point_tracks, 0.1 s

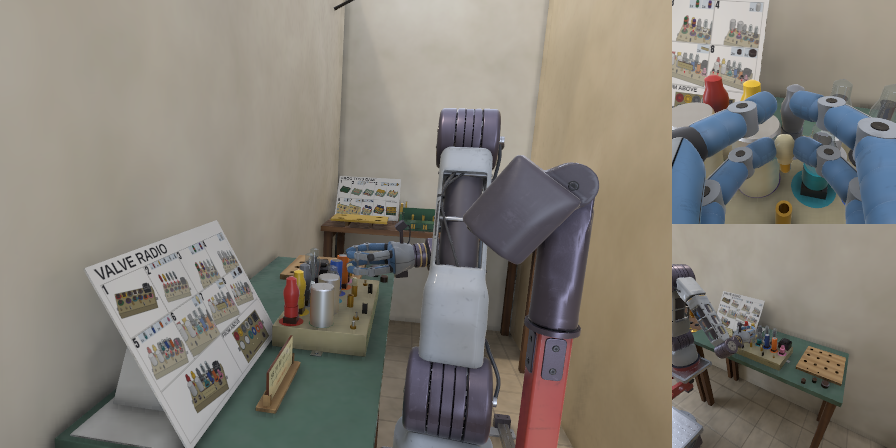R 41 89 1061, -100 7 -2, -3 -24 97, 8, tips 19 -12 146, 18 12 147, -18 13 147, -18 -13 147. Base. Camera 426, 4 -98 -18
0: (400.3, 255.7, 1.063)
1: (352.1, 261.0, 1.048)
2: (351.4, 257.4, 1.074)
3: (0.019, -0.012, 0.146)
4: (0.018, 0.012, 0.147)
5: (-0.018, 0.013, 0.147)
6: (-0.018, -0.013, 0.147)
base: (0.000, 0.000, 0.000)

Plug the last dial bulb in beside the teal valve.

0: (403.1, 271.2, 1.049)
1: (353.4, 269.1, 1.054)
2: (354.7, 266.1, 1.081)
4: (0.018, 0.012, 0.146)
5: (-0.018, -0.004, 0.139)
6: (-0.018, 0.005, 0.139)
